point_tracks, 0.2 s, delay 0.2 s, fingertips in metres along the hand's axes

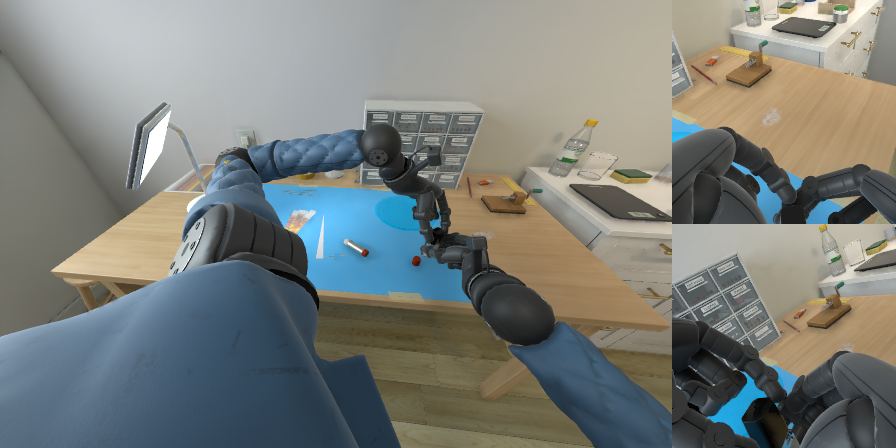R 214 48 493, -49 -8 87, 84 -31 45, 23, tips 16 28 123, 25 67 125, 6 67 125, -13 42 56. L 211 15 479, 25 95 17, -71 30 -64, 24, tips 17 -18 123, 26 -74 125, 6 -44 71, -13 -40 64. Camera 472, 0 -78 -62
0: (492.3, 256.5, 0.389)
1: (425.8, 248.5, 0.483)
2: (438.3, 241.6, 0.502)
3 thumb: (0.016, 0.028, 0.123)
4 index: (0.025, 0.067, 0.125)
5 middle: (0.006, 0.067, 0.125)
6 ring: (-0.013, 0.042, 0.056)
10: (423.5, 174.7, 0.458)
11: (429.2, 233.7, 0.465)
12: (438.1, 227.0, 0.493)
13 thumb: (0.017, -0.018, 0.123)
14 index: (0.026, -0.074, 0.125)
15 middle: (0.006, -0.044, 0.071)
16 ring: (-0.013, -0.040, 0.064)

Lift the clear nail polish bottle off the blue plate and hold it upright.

0: (492.8, 257.8, 0.390)
1: (430.6, 249.9, 0.492)
2: (439.4, 245.5, 0.503)
3 thumb: (0.022, 0.067, 0.105)
4 index: (0.023, 0.045, 0.116)
5 middle: (0.006, 0.046, 0.115)
6 ring: (-0.013, 0.041, 0.057)
10: (445.6, 178.5, 0.427)
11: (431.3, 236.6, 0.471)
12: (442.1, 229.0, 0.495)
14 index: (0.026, -0.075, 0.125)
15 middle: (0.006, -0.044, 0.074)
16 ring: (-0.013, -0.040, 0.066)
